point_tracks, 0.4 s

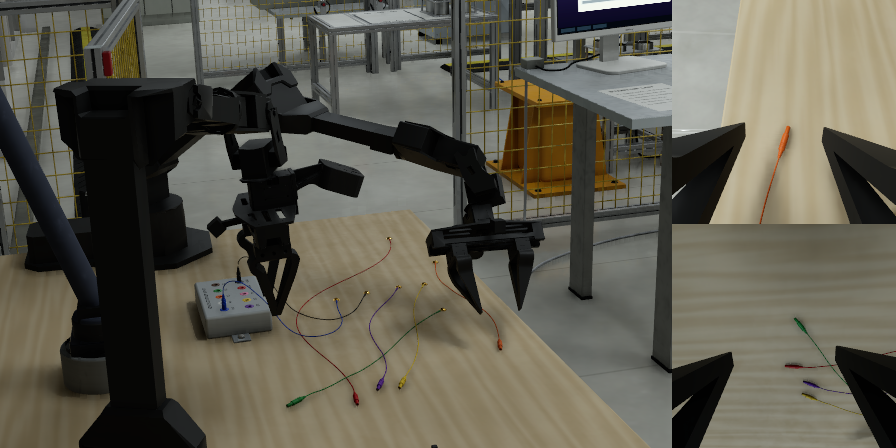R -69 79 1244, 11 95 28, -20 -25 95, 66. L 207 102 1431, 13 92 -37, -98 8 -16, 50. Camera 1407, -4 -95 -31
0: (258.4, 189.8, 1.211)
1: (278.7, 306.2, 1.204)
2: (267.3, 281.9, 1.285)
10: (480.2, 216.4, 1.476)
11: (471.0, 305.0, 1.426)
12: (523.4, 300.1, 1.437)

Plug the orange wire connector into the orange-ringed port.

0: (258.3, 189.9, 1.211)
1: (278.6, 306.3, 1.204)
2: (267.3, 281.9, 1.285)
10: (479.8, 228.0, 1.480)
11: (484.8, 315.4, 1.431)
12: (513.7, 311.9, 1.438)
